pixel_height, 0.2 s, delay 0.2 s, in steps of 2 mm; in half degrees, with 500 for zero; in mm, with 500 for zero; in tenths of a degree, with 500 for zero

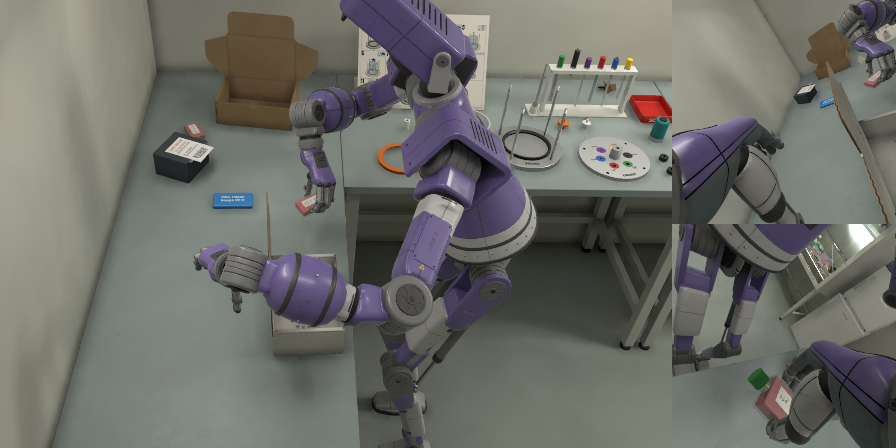R -2 1220 1436, -25 97 -8, 58 8 -81, 42, tips 15 18 124, 21 75 125, 4 75 125, -13 74 122. L -174 1074 1001, -9 98 16, 51 18 -84, 96, tips 15 12 123, 21 -104 125, 4 -106 125, -13 -107 122. Base. Camera 2137, 3 67 74, 100 -4 0

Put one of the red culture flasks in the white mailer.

R327224462505510499485t500512498i500494499m500497500r500497499 L223283531500500500500t500500501i500499500m500500500 B500500500
